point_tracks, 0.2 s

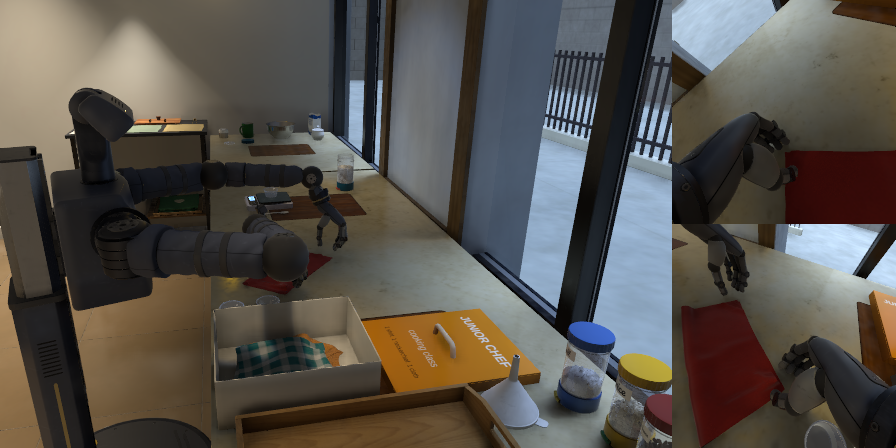R -143 146 1455, -23 71 66, 96 6 27, 34, tips 15 22 124, 21 71 125, 4 72 125, -12 73 122, -28 74 109. L -26 66 1670, -25 95 19, -97 -25 -4, 34, tips 15 -22 125, 21 -71 125, 4 -71 125, -12 -72 122, -28 -74 110. Base. Camera 707, 1 -94 -35
0: (291.5, 245.6, 1.376)
1: (274.6, 274.5, 1.448)
2: (293.7, 275.1, 1.462)
3: (0.015, 0.022, 0.124)
4: (0.021, 0.071, 0.125)
5: (0.004, 0.072, 0.125)
6: (-0.012, 0.073, 0.122)
7: (-0.028, 0.074, 0.109)
10: (336.5, 207.9, 1.648)
11: (319.0, 241.2, 1.669)
12: (335.1, 245.4, 1.672)
13: (0.015, -0.022, 0.125)
14: (0.021, -0.071, 0.125)
15: (0.004, -0.071, 0.125)
16: (-0.012, -0.072, 0.122)
17: (-0.028, -0.074, 0.110)
base: (0.000, 0.000, 0.000)

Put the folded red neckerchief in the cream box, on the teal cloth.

0: (291.7, 240.9, 1.370)
1: (274.5, 270.1, 1.442)
2: (294.2, 270.8, 1.457)
3: (0.015, 0.021, 0.124)
4: (0.021, 0.072, 0.125)
7: (-0.028, 0.075, 0.109)
10: (337.1, 204.0, 1.642)
11: (319.1, 237.3, 1.663)
12: (336.1, 241.7, 1.665)
13: (0.015, -0.021, 0.125)
14: (0.021, -0.073, 0.125)
15: (0.004, -0.072, 0.125)
16: (-0.012, -0.073, 0.122)
17: (-0.028, -0.075, 0.110)
